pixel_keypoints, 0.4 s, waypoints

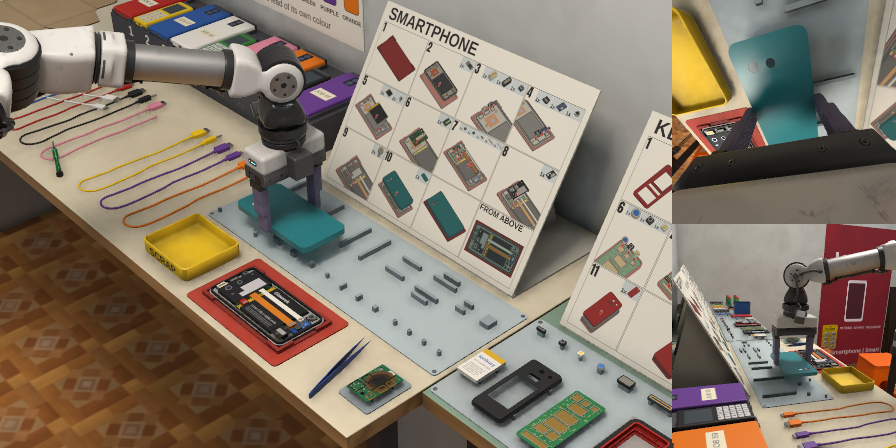R -68 -20 1645, 5 82 57, 77 -39 50, 80. Camera 949, -5 -83 -56

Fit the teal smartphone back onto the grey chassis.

R427445434408574437460536436
